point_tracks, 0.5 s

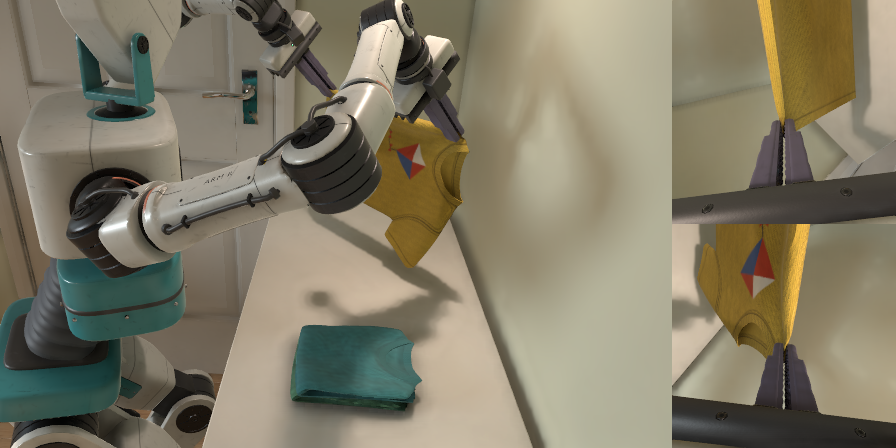R 204 -161 953, 52 45 73, 59 -81 8, 4. L -18 -294 1194, 51 45 73, -58 81 -9, 4. Base. Camera 630, 5 -89 -45
0: (424.8, 86.7, 0.866)
1: (448.6, 135.8, 0.952)
2: (456.3, 125.0, 0.954)
10: (295.4, 50.1, 1.106)
11: (323.5, 92.1, 1.193)
12: (330.0, 83.3, 1.195)
base: (0.000, 0.000, 0.000)

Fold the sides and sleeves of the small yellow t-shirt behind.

0: (424.7, 87.3, 0.867)
1: (449.1, 135.5, 0.953)
2: (455.6, 126.4, 0.955)
10: (295.4, 50.4, 1.107)
11: (323.2, 92.6, 1.193)
12: (330.2, 83.2, 1.195)
